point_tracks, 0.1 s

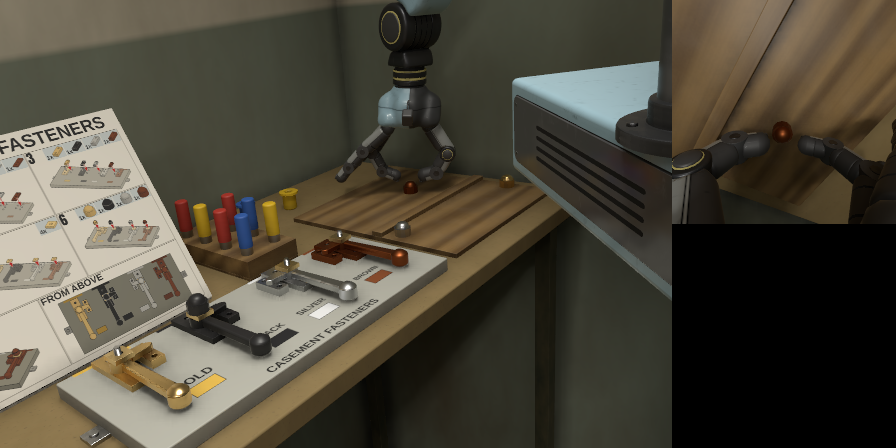R 138 -85 1216, 4 93 37, -98 -4 19, 30, tips 0 -28 158, 30 124 157, 0 26 160, -30 122 159. Base. Camera 401, -11 -93 -35
0: (408.6, 114.8, 1.171)
1: (421.8, 178.2, 1.211)
2: (395.0, 177.6, 1.221)
3: (0.000, -0.028, 0.158)
4: (0.030, 0.124, 0.157)
5: (0.000, 0.026, 0.160)
6: (-0.030, 0.122, 0.159)
base: (0.000, 0.000, 0.000)

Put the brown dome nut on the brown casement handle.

0: (409.0, 120.9, 1.175)
1: (422.2, 183.9, 1.215)
2: (395.4, 183.2, 1.225)
3: (0.000, -0.027, 0.158)
5: (0.000, 0.025, 0.160)
6: (-0.030, 0.126, 0.156)
